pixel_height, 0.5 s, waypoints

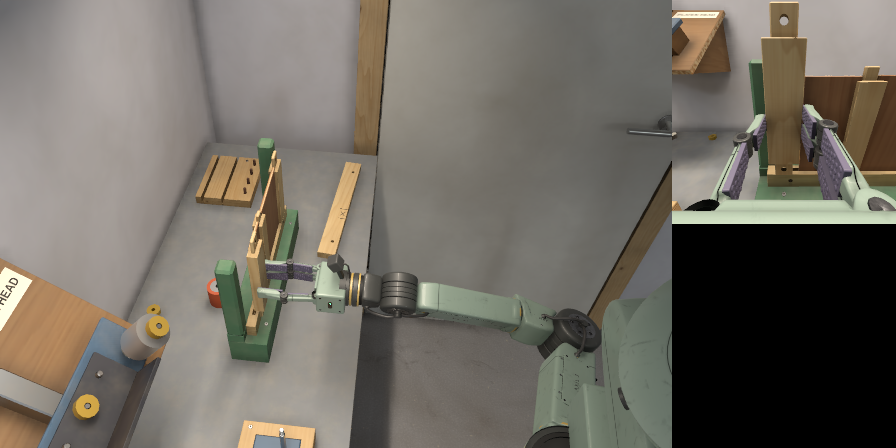R -114 847 687, -99 1 11, 11 0 99, 44. Base. Camera 1059, 1 71 71, 100 -1 0

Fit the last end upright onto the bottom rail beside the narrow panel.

R260281204500500500486 B500500500
